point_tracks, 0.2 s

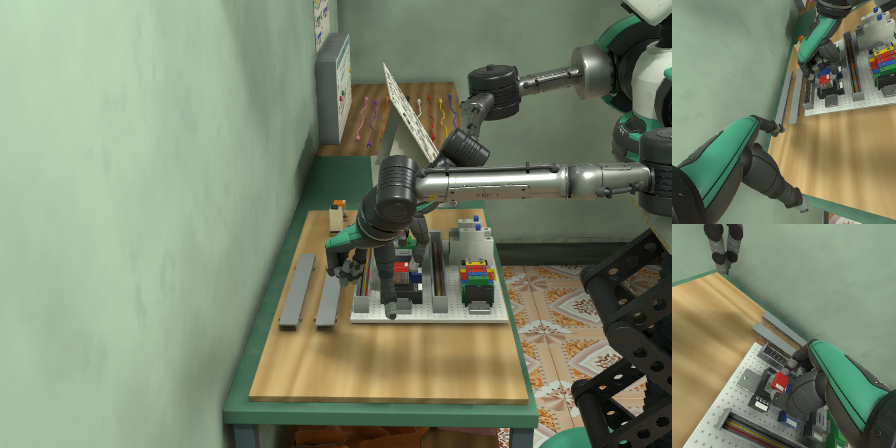R 110 69 1338, 4 93 38, -99 0 10, 14, tips 16 27 124, 15 67 125, 7 45 63, -10 43 56, -22 41 51. L 47 99 1118, 4 92 39, 47 32 -82, 96, tips 15 12 123, 24 -104 125, 6 -106 125, -10 -40 66, -21 -39 60. Base. Camera 664, -5 -93 -38
0: (399.1, 197.4, 1.292)
1: (409.6, 263.5, 1.336)
2: (389.8, 263.4, 1.339)
3: (0.016, 0.027, 0.124)
4: (0.015, 0.067, 0.125)
5: (0.007, 0.045, 0.063)
6: (-0.010, 0.043, 0.056)
7: (-0.022, 0.041, 0.051)
10: (365.9, 214.6, 1.072)
11: (389.3, 309.4, 1.071)
12: (348.5, 277.0, 1.166)
13: (0.015, 0.012, 0.123)
14: (0.024, -0.104, 0.125)
15: (0.006, -0.106, 0.125)
16: (-0.010, -0.040, 0.066)
17: (-0.021, -0.039, 0.060)
base: (0.000, 0.000, 0.000)

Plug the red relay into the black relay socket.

0: (399.0, 193.2, 1.292)
1: (410.2, 259.5, 1.335)
2: (389.1, 259.4, 1.339)
3: (0.016, 0.025, 0.124)
4: (0.015, 0.069, 0.125)
7: (-0.021, 0.041, 0.051)
10: (365.9, 214.3, 1.072)
11: (389.3, 309.2, 1.071)
12: (348.5, 276.8, 1.166)
14: (0.024, -0.106, 0.124)
15: (0.006, -0.107, 0.125)
16: (-0.010, -0.040, 0.065)
